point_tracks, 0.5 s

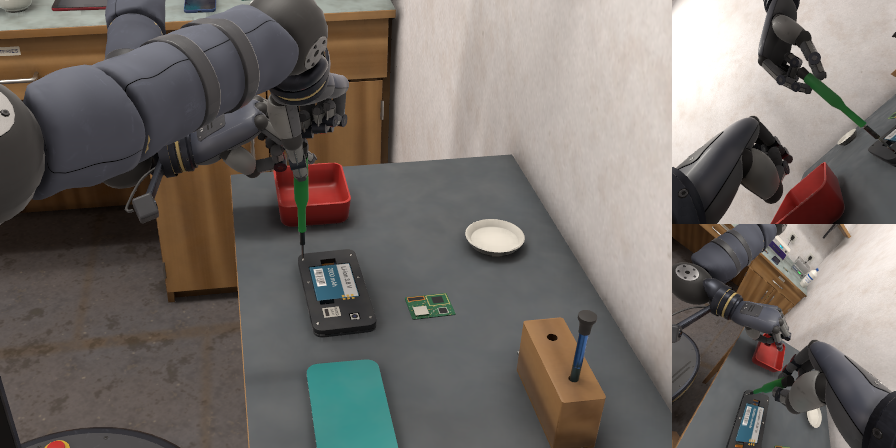R -37 -67 945, 9 80 59, 4 -59 80, 3, tips 15 34 124, 16 59 125, 6 45 63, -10 43 56, -22 42 50. L -37 -82 1072, 85 30 43, -50 68 53, 0, tips 21 -44 80, 18 -48 125, 6 -43 74, -10 -40 67, -22 -39 60. Base. Camera 1489, -1 -83 -56
0: (287.1, 58.7, 0.874)
1: (299.4, 166.4, 0.936)
2: (301.0, 155.2, 0.954)
3: (0.015, 0.034, 0.124)
4: (0.016, 0.059, 0.125)
5: (0.006, 0.045, 0.063)
6: (-0.010, 0.043, 0.056)
7: (-0.022, 0.042, 0.050)
10: (214.6, 121.3, 1.021)
11: (300.5, 161.4, 1.077)
12: (308.4, 149.5, 1.067)
13: (0.021, -0.044, 0.080)
14: (0.018, -0.048, 0.125)
15: (0.006, -0.043, 0.074)
16: (-0.010, -0.040, 0.067)
17: (-0.022, -0.039, 0.060)
base: (0.000, 0.000, 0.000)

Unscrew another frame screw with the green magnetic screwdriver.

0: (288.6, 61.2, 0.874)
1: (301.4, 167.0, 0.938)
2: (298.2, 157.2, 0.954)
3: (0.018, 0.052, 0.118)
4: (0.019, 0.040, 0.118)
6: (-0.011, 0.042, 0.056)
10: (214.9, 121.4, 1.021)
11: (300.6, 161.5, 1.077)
12: (308.6, 149.6, 1.067)
14: (0.017, -0.048, 0.124)
15: (0.006, -0.043, 0.075)
